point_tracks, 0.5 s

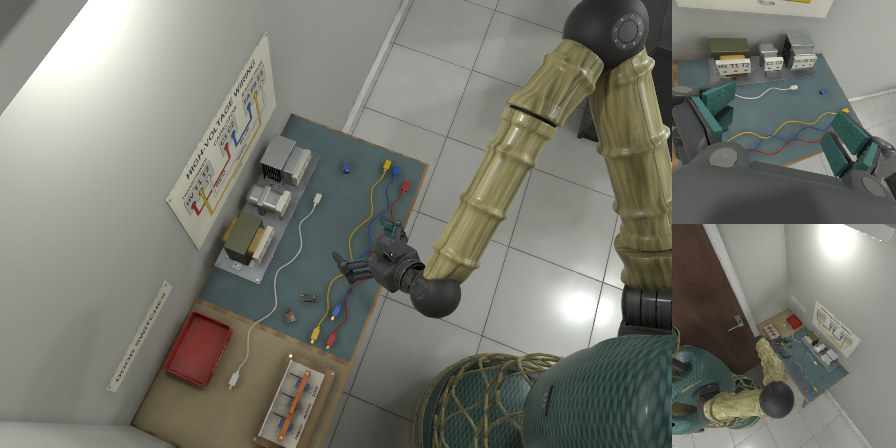R 52 39 1088, -51 -34 79, 78 -57 26, 112. Camera 1229, 3 -37 -93
0: (395.5, 265.5, 0.994)
1: (335.4, 260.8, 1.072)
2: (384.6, 223.4, 1.105)

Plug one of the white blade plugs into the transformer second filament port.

0: (378.2, 260.4, 1.019)
1: (332.4, 243.4, 1.107)
2: (369.5, 224.0, 1.126)
